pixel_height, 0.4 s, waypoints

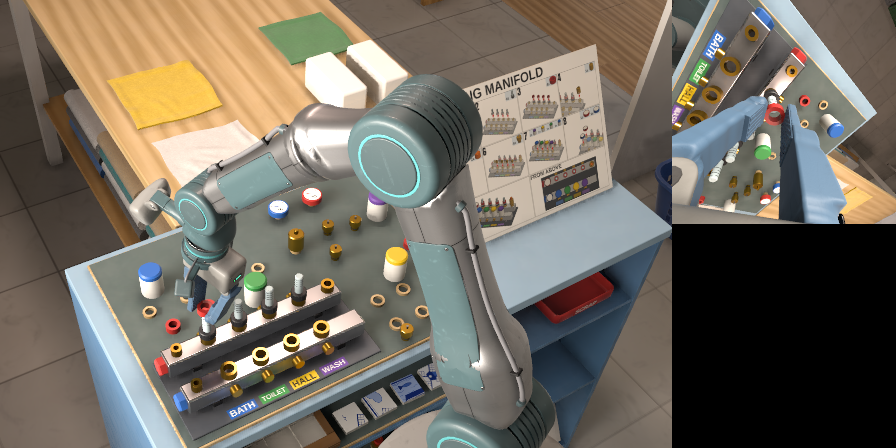R -160 1029 851, -14 99 10, -81 -17 56, 22. Base. Camera 1172, 4 70 71, 100 -5 0

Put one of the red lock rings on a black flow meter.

R198304137497500496494 B501501500
